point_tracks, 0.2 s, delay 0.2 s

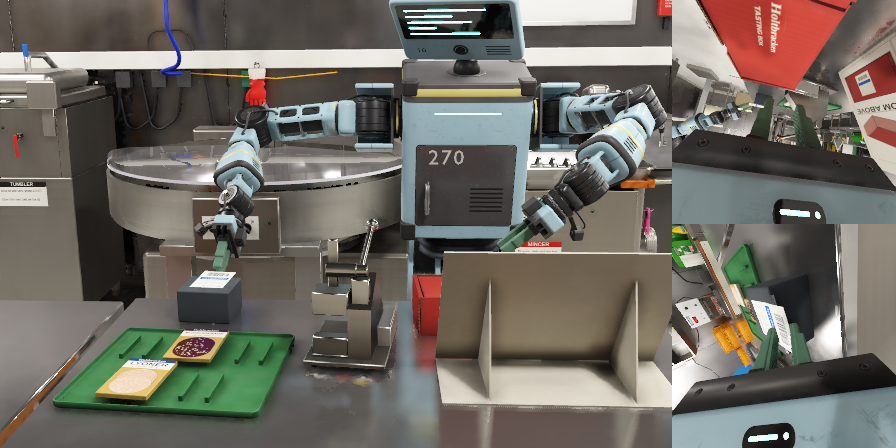R -278 104 1876, -12 76 -64, 9 65 75, 18. L 359 47 1668, -76 62 18, -3 25 -97, 29. Base. Camera 1493, -1 -97 -24
0: (228.4, 228.3, 1.953)
1: (216.6, 261.8, 1.862)
2: (219.8, 271.5, 1.890)
10: (550.5, 209.8, 1.646)
11: (506.6, 248.5, 1.644)
12: (502.4, 242.2, 1.691)
base: (0.000, 0.000, 0.000)

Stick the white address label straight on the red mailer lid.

0: (228.2, 227.9, 1.951)
1: (217.1, 263.6, 1.866)
2: (218.8, 268.8, 1.881)
base: (0.000, 0.000, -0.001)
